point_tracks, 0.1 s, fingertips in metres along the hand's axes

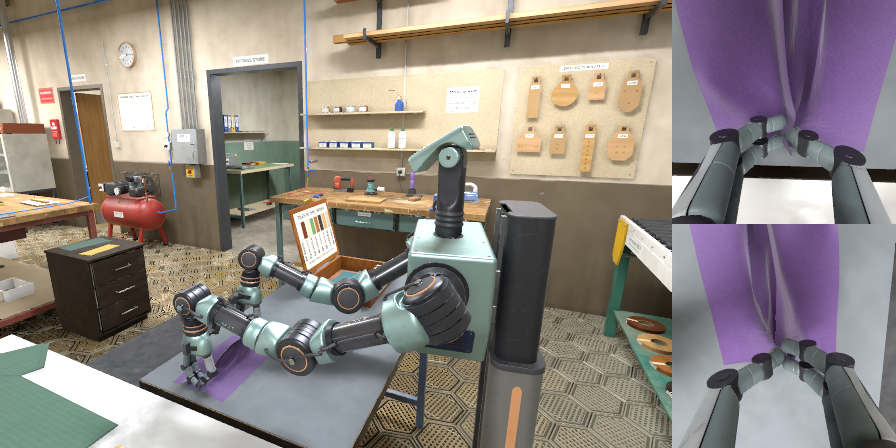R -282 333 1164, -10 99 12, -89 -15 43, 0, tips 0 -8 144, 12 5 145, -12 5 145. L -363 420 994, -1 97 25, 89 12 -44, 0, tips 0 9 141, 12 -6 143, -12 -5 143. Base. Camera 1458, 0 -97 -24
0: (248.3, 292.0, 1.149)
1: (248.0, 329.6, 1.160)
2: (243.0, 327.9, 1.168)
3 thumb: (0.000, -0.008, 0.144)
4 index: (0.012, 0.005, 0.145)
5 middle: (-0.012, 0.005, 0.145)
10: (195.9, 339.5, 0.964)
11: (202.5, 380.4, 0.990)
12: (197.1, 378.1, 0.998)
13 thumb: (0.000, 0.009, 0.141)
14 index: (0.012, -0.006, 0.143)
15 middle: (-0.012, -0.005, 0.143)
base: (0.000, 0.000, 0.000)

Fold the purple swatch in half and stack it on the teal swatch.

0: (248.1, 292.2, 1.150)
1: (247.9, 329.8, 1.160)
2: (242.8, 328.1, 1.169)
3 thumb: (0.000, 0.000, 0.140)
4 index: (0.012, -0.001, 0.142)
5 middle: (-0.012, -0.002, 0.142)
10: (196.0, 341.3, 0.965)
11: (202.6, 382.0, 0.991)
12: (197.2, 379.8, 1.000)
13 thumb: (0.000, 0.002, 0.139)
14 index: (0.012, -0.001, 0.142)
15 middle: (-0.012, 0.000, 0.142)
